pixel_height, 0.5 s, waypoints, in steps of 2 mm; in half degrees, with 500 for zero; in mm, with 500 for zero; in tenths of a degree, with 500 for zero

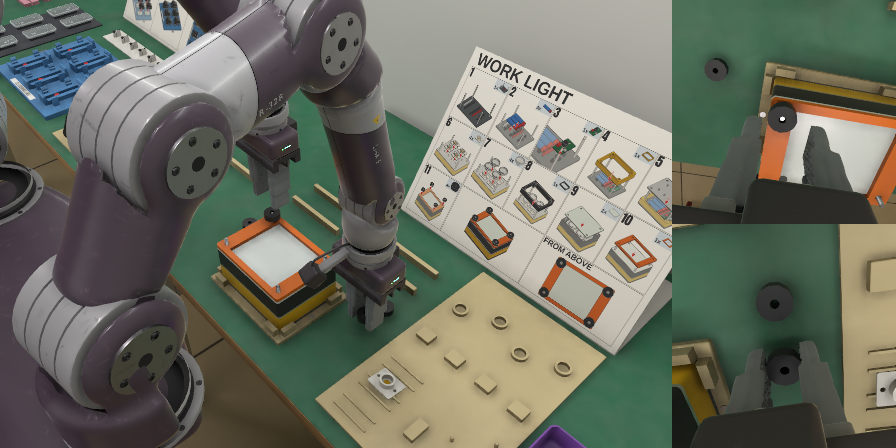R 40 711 591, 0 100 0, 69 0 -72, 25. L -100 608 741, 0 100 0, 66 0 -75, 34. Base. Camera 1543, 0 67 74, 100 0 0

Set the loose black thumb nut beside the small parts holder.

R364320407501504499515 L270191467 B500500500
